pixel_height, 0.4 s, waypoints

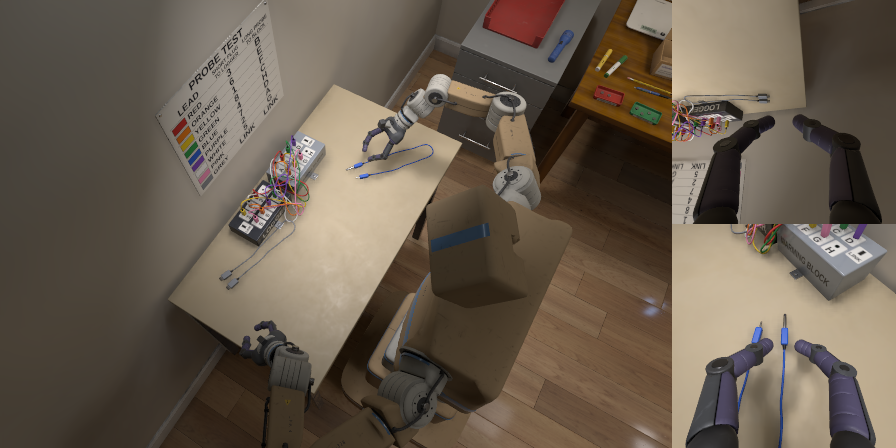R 84 1327 891, -65 70 -27, -39 0 92, 24, tips 0 -21 146, 0 20 147. L -232 1223 277, -51 73 46, -67 1 -75, 20, tips 0 18 146, 0 -18 147. Base. Camera 1389, -2 90 43, 100 2 0

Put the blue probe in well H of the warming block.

R360162016500500500499t500500500i500500500 L252333165500500500499t500500500i500500500 B500500500
